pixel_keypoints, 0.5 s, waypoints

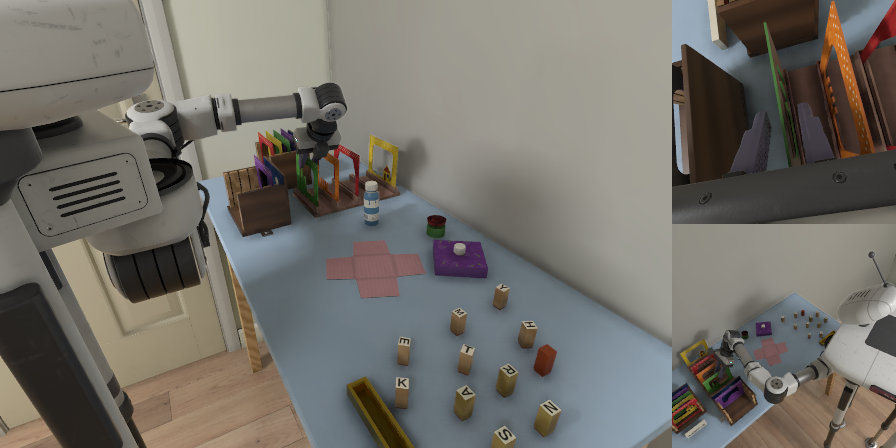R -75 -168 1054, -27 45 85, 90 -20 39, 28. Base. Camera 491, -5 -87 -48

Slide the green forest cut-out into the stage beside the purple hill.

R482363500468407506475405495 B500500500
